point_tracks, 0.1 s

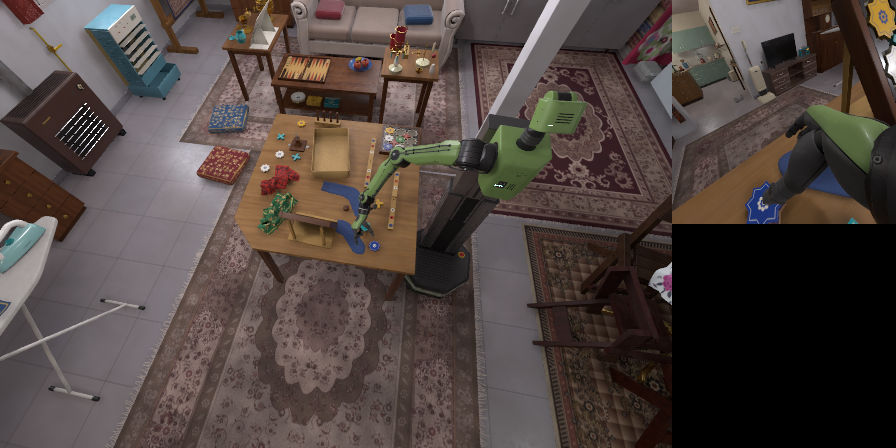R 158 81 1550, 40 87 28, -87 46 -19, 60, tips 15 -4 124, 15 98 125, 7 44 74, -10 40 66. Base. Camera 1482, -3 -49 -87
0: (355.5, 218.6, 1.516)
1: (369.7, 234.3, 1.558)
2: (357.4, 241.0, 1.543)
3: (0.015, -0.004, 0.124)
4: (0.015, 0.098, 0.125)
5: (0.007, 0.044, 0.074)
6: (-0.010, 0.040, 0.066)
base: (0.000, 0.000, 0.000)

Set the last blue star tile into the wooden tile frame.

0: (360.0, 216.1, 1.536)
1: (374.4, 230.8, 1.581)
2: (362.8, 238.1, 1.563)
3: (0.015, -0.004, 0.125)
5: (0.006, 0.044, 0.074)
